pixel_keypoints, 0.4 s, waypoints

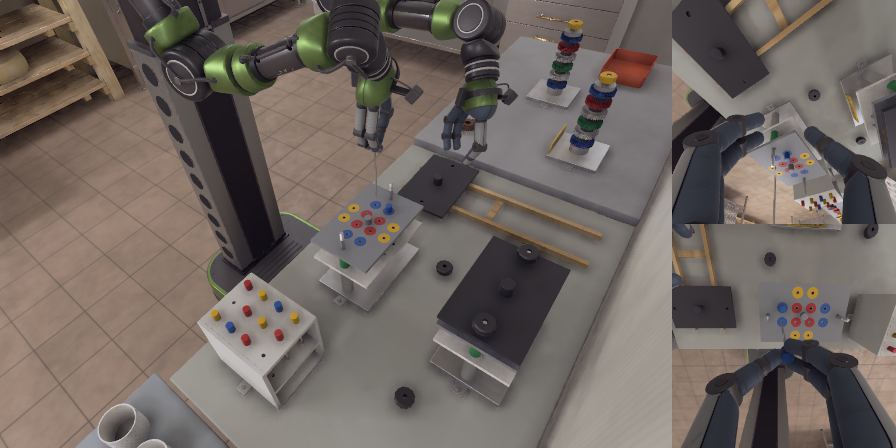R 75 -157 788, 6 71 71, -53 62 -58, 2, tips 0 -10 145, 12 9 146, -12 10 147. L 252 -149 856, -11 74 66, 25 66 -71, 43, tips 0 31 145, 12 -29 147, -12 -29 146. Base. Camera 800, -9 -68 -73

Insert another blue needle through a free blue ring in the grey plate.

R539296517541381513537387518t500507497i500496499m500492496 L641307500630405497614377502t500500500i500500500m500501500 B500500500
